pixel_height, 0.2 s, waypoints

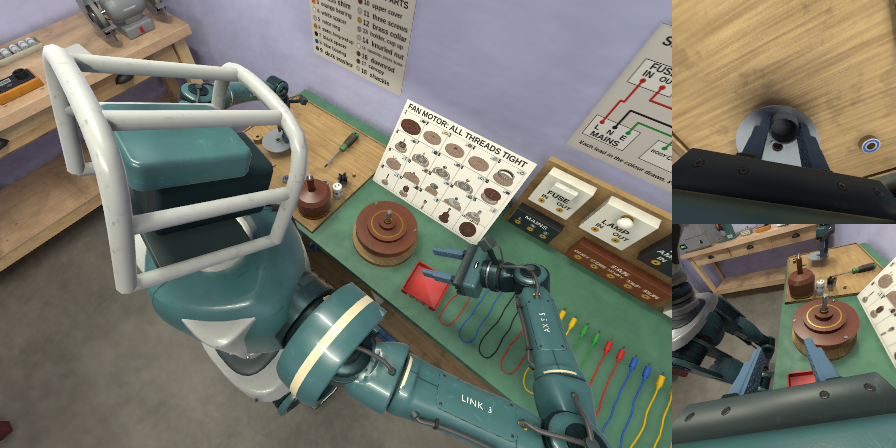R 215 715 321, -74 50 45, 52 1 85, 55. L -215 863 920, 0 100 -1, 18 -1 -98, 37. Base. Camera 928, -3 85 52, 100 3 0

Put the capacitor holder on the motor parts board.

R433261213500499501500 L286141028501498500491 B499500500
